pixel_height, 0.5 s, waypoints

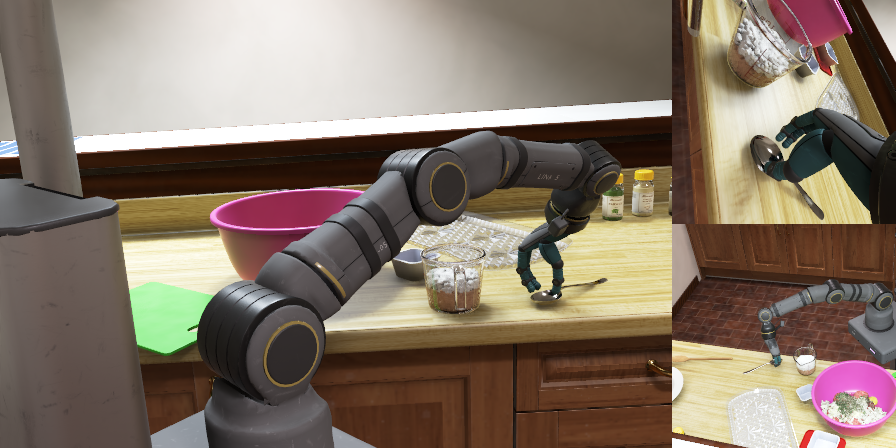R 309 388 1030, 15 99 -4, -56 12 82, 31, tips 13 18 104, 20 61 105, 5 61 105. Camera 414, -2 25 97, 100 6 0

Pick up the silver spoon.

R544292014500500499494t500505500i500496500m500495500
